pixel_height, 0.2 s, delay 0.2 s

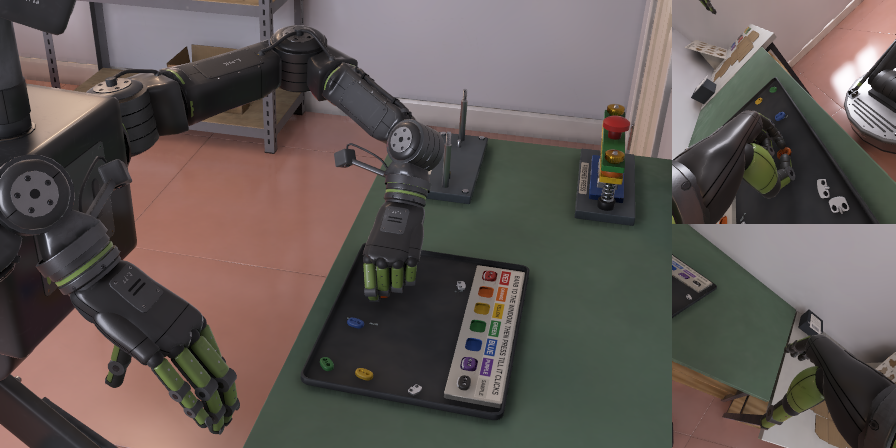R -153 577 658, 0 100 0, 94 0 -33, 96, tips 15 -12 123, 21 106 124, 4 106 125, -13 107 122, -28 104 102. L 67 782 1095, 0 100 -3, 33 3 94, 2, tips 18 -34 106, 18 -58 108, 7 -43 66, -10 -41 60, -22 -40 54. Base. Camera 789, 0 52 86, 100 0 0

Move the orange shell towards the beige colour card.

R169389211500500500500 L384286020500480500498t501496498i501504498m500499499r500500500l500499499 B500500500
